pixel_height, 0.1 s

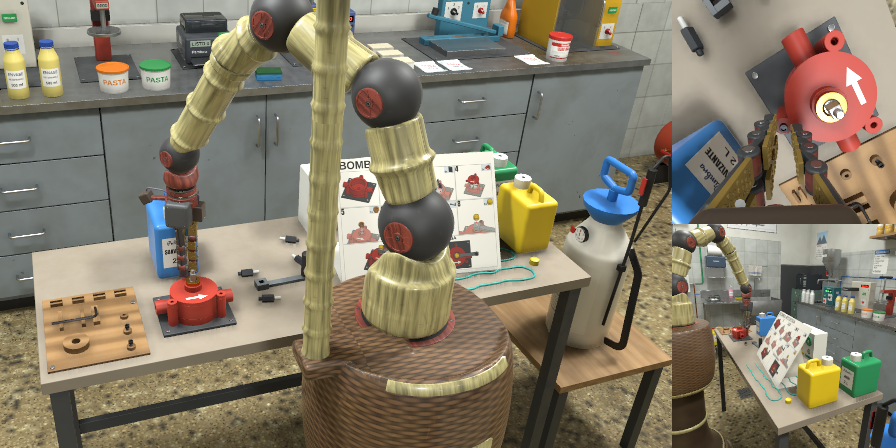R -285 928 1396, 0 100 0, -12 0 -99, 15. Base. Camera 1012, 3 50 87, 100 -6 0

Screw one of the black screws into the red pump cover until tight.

R184265084500488500500 B500500500
